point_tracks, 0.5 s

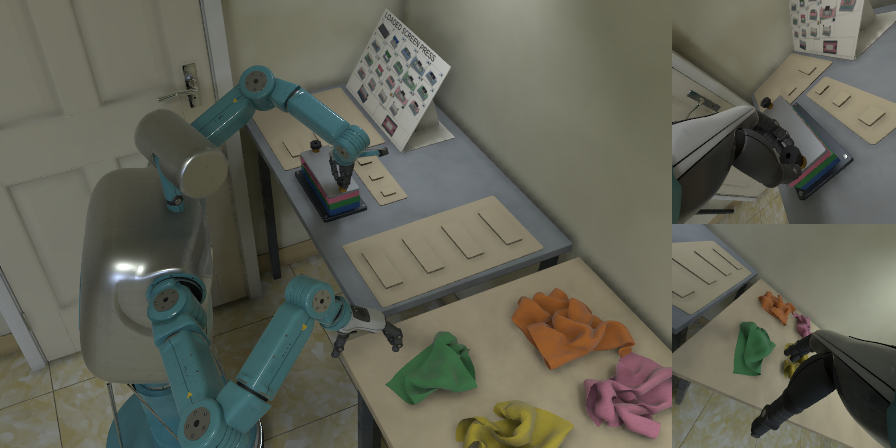R 58 245 1390, 2 73 68, 98 -15 13, 96, tips 15 -12 123, 21 106 124, 4 106 125. L 18 -121 1898, 2 73 68, 37 62 -69, 26, tips 15 -25 124, 24 -66 126, 6 -66 125. Base. Camera 1318, -2 -73 -68
0: (364.5, 306.9, 1.309)
1: (335.4, 351.5, 1.382)
2: (392.5, 341.4, 1.398)
3: (0.015, -0.012, 0.123)
4: (0.021, 0.106, 0.124)
5: (0.004, 0.106, 0.125)
10: (340.9, 142.4, 1.817)
11: (344.7, 183.4, 1.883)
12: (338.4, 173.6, 1.914)
13: (0.015, -0.025, 0.124)
14: (0.024, -0.066, 0.126)
15: (0.006, -0.066, 0.125)
base: (0.000, 0.000, 0.000)

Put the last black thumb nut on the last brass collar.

10: (340.8, 143.7, 1.820)
11: (343.7, 183.0, 1.890)
12: (339.4, 176.3, 1.912)
13: (0.017, -0.039, 0.121)
14: (0.022, -0.058, 0.124)
15: (0.006, -0.061, 0.123)
